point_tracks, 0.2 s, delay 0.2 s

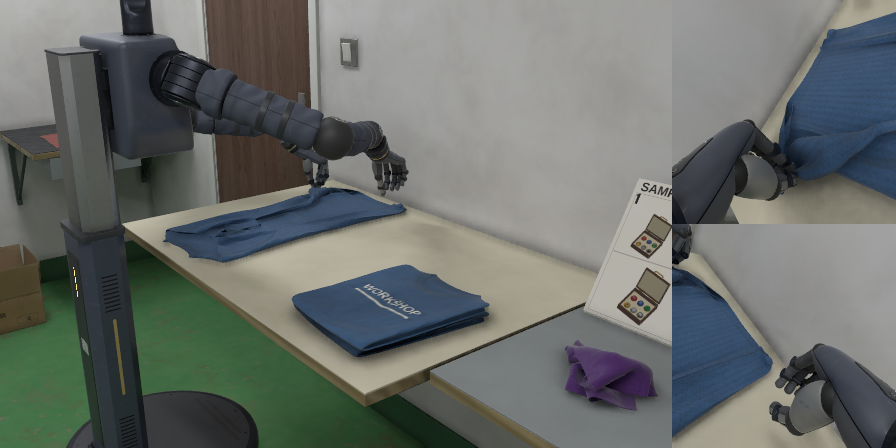R 140 -101 2090, 9 90 43, 49 -42 77, 18, tips 15 30 124, 21 63 125, 4 63 125, -13 64 122, -27 65 109. L -61 -126 2420, 7 94 32, -100 8 -2, 0, tips 15 -37 126, 21 -51 126, 4 -51 126, -13 -47 122, -28 -49 110. Base. Camera 1489, -2 -95 -32
0: (382.2, 146.8, 2.038)
1: (381.9, 189.7, 2.076)
2: (387.8, 184.5, 2.105)
3: (0.015, 0.030, 0.124)
4: (0.021, 0.063, 0.125)
5: (0.004, 0.063, 0.125)
6: (-0.013, 0.064, 0.122)
7: (-0.027, 0.065, 0.109)
10: (313.2, 148.2, 2.381)
11: (313.0, 184.5, 2.420)
12: (319.2, 184.0, 2.420)
13: (0.015, -0.037, 0.126)
14: (0.021, -0.051, 0.126)
15: (0.004, -0.051, 0.126)
16: (-0.013, -0.047, 0.122)
17: (-0.028, -0.049, 0.110)
base: (0.000, 0.000, 0.000)

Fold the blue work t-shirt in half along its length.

0: (382.2, 146.9, 2.038)
1: (381.9, 189.7, 2.076)
2: (387.8, 184.6, 2.105)
3: (0.015, 0.031, 0.124)
7: (-0.028, 0.065, 0.109)
10: (314.3, 143.0, 2.375)
11: (314.1, 179.4, 2.414)
12: (320.3, 179.0, 2.414)
13: (0.017, -0.062, 0.116)
14: (0.020, -0.038, 0.121)
15: (0.005, -0.044, 0.123)
16: (-0.013, -0.048, 0.122)
17: (-0.028, -0.048, 0.110)
base: (0.000, 0.000, 0.001)
